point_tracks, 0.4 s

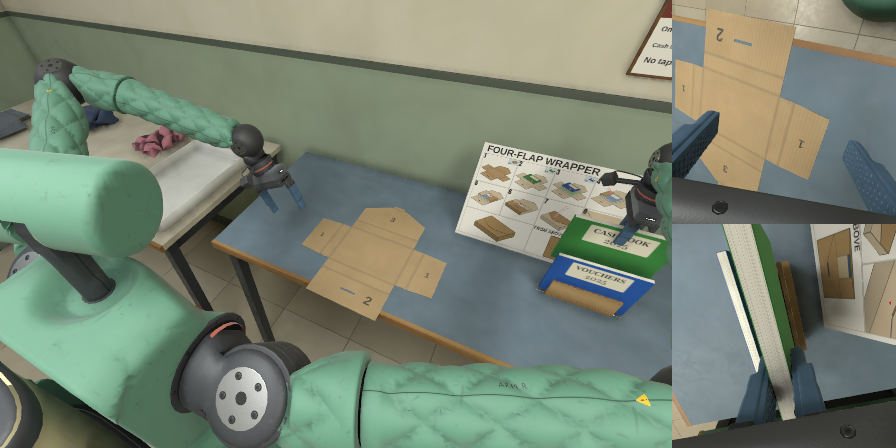R 675 31 800, 4 71 70, 47 -63 62, 14. L -139 -51 964, 44 78 44, -75 5 66, 110. Base. Camera 830, -4 -72 -70
0: (650.6, 197.1, 0.716)
1: (619.8, 240.6, 0.789)
2: (619.1, 231.2, 0.810)
10: (263.8, 169.5, 0.911)
11: (272.0, 207.1, 1.007)
12: (301.8, 203.2, 0.921)
base: (0.000, 0.000, 0.000)

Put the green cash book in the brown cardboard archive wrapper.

0: (658.1, 163.5, 0.667)
1: (624.5, 211.8, 0.744)
2: (623.8, 206.5, 0.756)
10: (263.7, 169.4, 0.911)
11: (272.0, 207.1, 1.007)
12: (301.7, 203.1, 0.921)
